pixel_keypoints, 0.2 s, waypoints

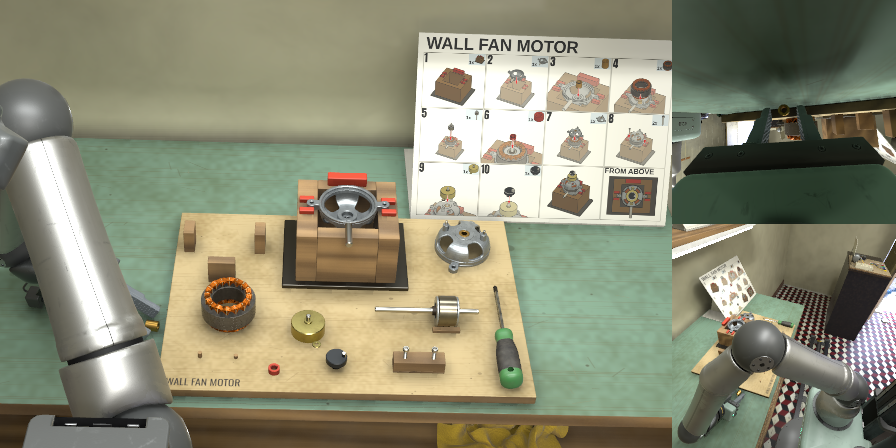R -275 139 1614, 81 52 26, 17 -64 75, 36. Base. Camera 1191, 4 -75 -65

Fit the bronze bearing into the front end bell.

R238578500 B500500500
